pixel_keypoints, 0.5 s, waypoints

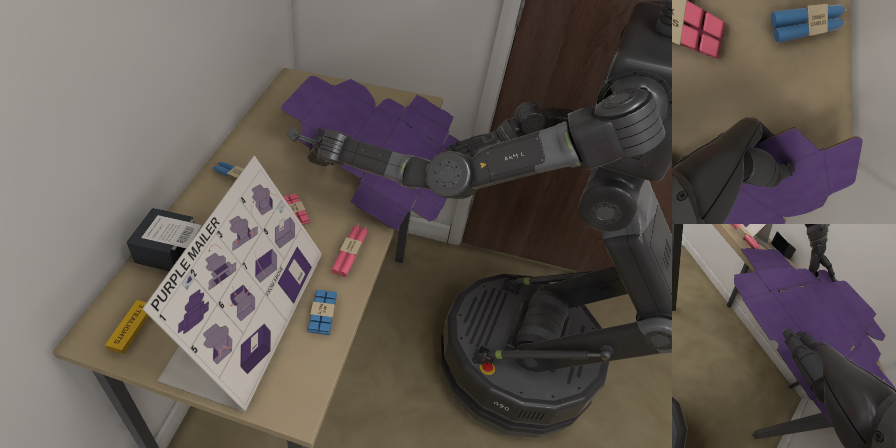R 400 -150 1597, -15 70 70, -99 -5 -16, 30, tips 56 104 75, 27 143 97, 4 154 102, -18 144 97, -40 123 85. L -46 -244 1492, 3 -67 74, 34 -69 -64, 1, tips 15 -37 125, 21 -52 126, 4 -54 126, -12 -52 122, -28 -54 109. Base. Camera 1769, 1 -70 -71

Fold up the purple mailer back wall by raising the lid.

R648374500641423500627422500i500500500m501499500r500500500l500500500 L480405500483364502481369498t501490496i499506498m500500499r500505500l500506500 B500500500
